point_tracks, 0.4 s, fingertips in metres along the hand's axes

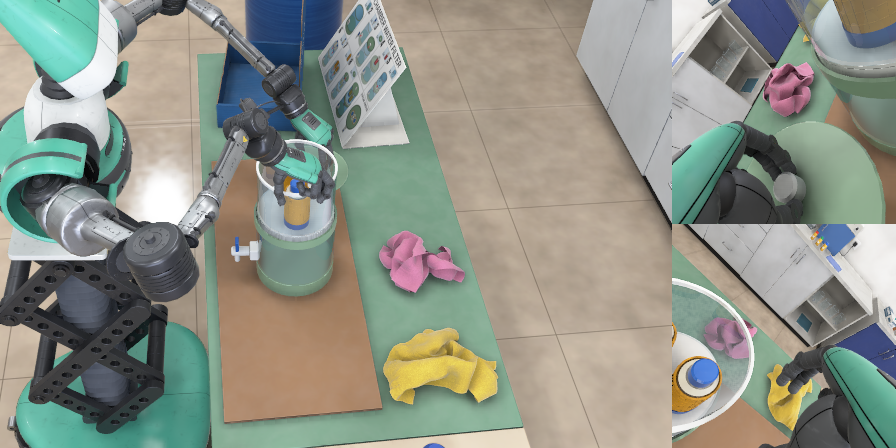R -69 -53 1660, -4 73 68, 97 -13 19, 59, tips 15 9 125, 24 84 125, 6 84 125, -10 41 66, -22 38 59. L -57 -144 2036, -5 68 73, -87 -39 31, 23, tips 15 -28 124, 24 -66 125, 6 -66 124, -10 -41 57, -22 -41 52. Base. Camera 1536, 5 -69 -72
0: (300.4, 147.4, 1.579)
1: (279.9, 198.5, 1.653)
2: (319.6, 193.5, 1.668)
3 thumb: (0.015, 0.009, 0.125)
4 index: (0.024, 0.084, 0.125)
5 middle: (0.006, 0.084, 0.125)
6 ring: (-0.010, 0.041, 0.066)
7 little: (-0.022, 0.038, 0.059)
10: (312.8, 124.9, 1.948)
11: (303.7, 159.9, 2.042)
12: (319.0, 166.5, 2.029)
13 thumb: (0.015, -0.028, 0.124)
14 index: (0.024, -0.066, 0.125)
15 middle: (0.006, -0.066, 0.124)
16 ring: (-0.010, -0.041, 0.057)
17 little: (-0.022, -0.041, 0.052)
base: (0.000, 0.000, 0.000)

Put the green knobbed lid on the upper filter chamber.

0: (302.9, 187.7, 1.523)
1: (281.3, 236.3, 1.602)
2: (322.5, 230.7, 1.616)
4 index: (0.024, 0.083, 0.125)
6 ring: (-0.010, 0.041, 0.065)
7 little: (-0.021, 0.039, 0.060)
10: (312.7, 87.9, 1.867)
11: (305.8, 127.2, 1.959)
12: (316.1, 131.6, 1.951)
13 thumb: (0.016, -0.043, 0.120)
14 index: (0.023, -0.057, 0.123)
15 middle: (0.006, -0.060, 0.122)
16 ring: (-0.011, -0.042, 0.056)
17 little: (-0.022, -0.042, 0.050)
